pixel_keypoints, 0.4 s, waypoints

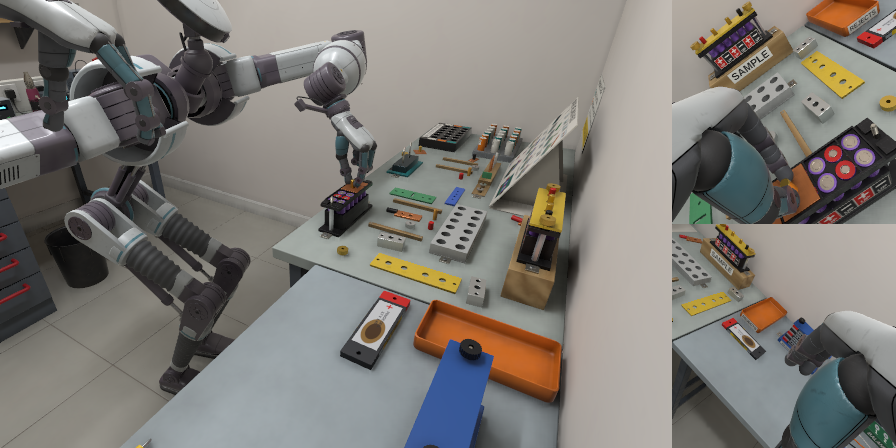R -303 -131 498, -2 87 49, 98 11 -16, 119, tips 21 -14 152, 30 130 154, 6 130 155. L 46 -118 1014, -3 88 47, -81 -29 50, 0, tips 22 -44 153, 25 -71 155, 9 -55 79. Base. Camera 1296, 2 -87 -49

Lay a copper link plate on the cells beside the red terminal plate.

R236190501t500500500i500500500 L519365500512430502521434498t500506500i499494500m500500501 B500500500
